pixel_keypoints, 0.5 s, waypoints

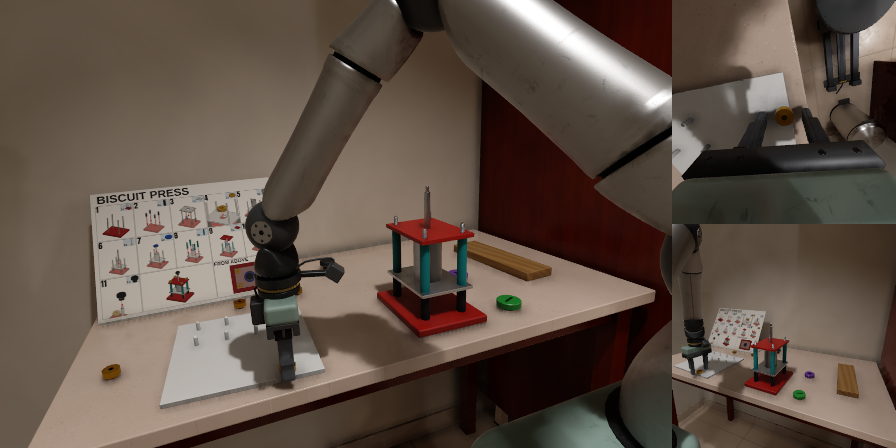R -78 218 620, 6 97 25, 17 23 -96, 51. Base. Camera 387, -6 -97 -24

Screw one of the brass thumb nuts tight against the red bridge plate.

R443605502450700473452717535 B500500500
